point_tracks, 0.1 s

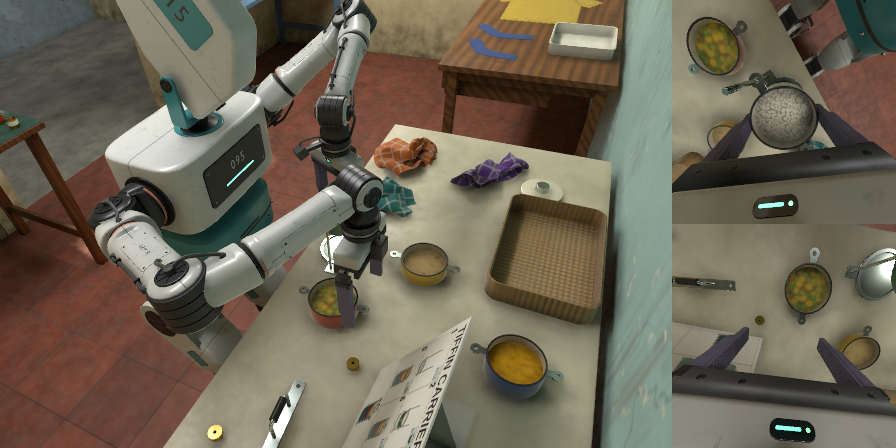R 52 136 905, 6 74 66, 43 -62 66, 128. L 11 -36 1116, 6 75 66, -64 -48 60, 112. Base. Camera 855, -6 -75 -66
0: (360.2, 249.3, 0.825)
1: (346.2, 322.1, 0.856)
2: (376.1, 267.0, 0.953)
10: (336.4, 166.6, 1.036)
11: (322.2, 195.9, 1.155)
12: (358.0, 221.1, 1.077)
base: (0.000, 0.000, 0.000)

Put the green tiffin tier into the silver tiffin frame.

0: (360.2, 249.4, 0.825)
1: (346.1, 322.2, 0.856)
2: (376.1, 267.1, 0.953)
10: (337.1, 175.7, 1.053)
11: (324.8, 204.9, 1.168)
12: (356.5, 227.6, 1.097)
